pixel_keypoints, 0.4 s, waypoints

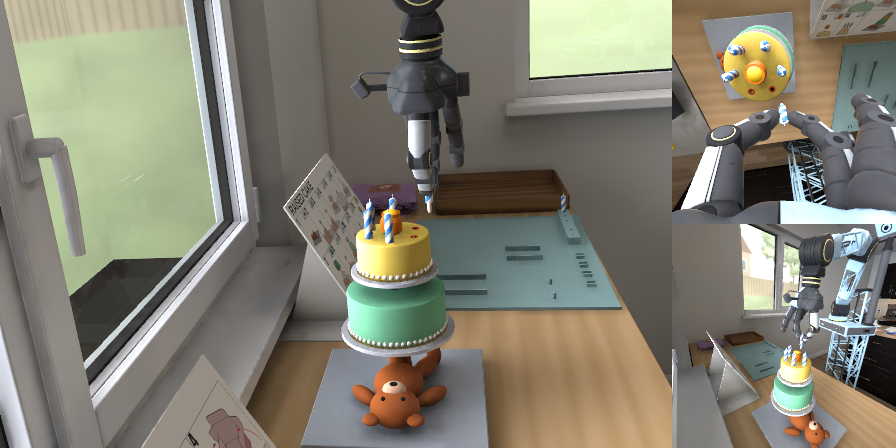R 137 -71 1058, 11 92 39, 29 -40 87, 7, tips 0 -17 176, 30 96 176, 0 13 178, -30 95 176. Camera 1398, -9 -95 -31

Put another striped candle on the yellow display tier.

R568330458572456463576449457t500507497i500500500m500488495r500500500
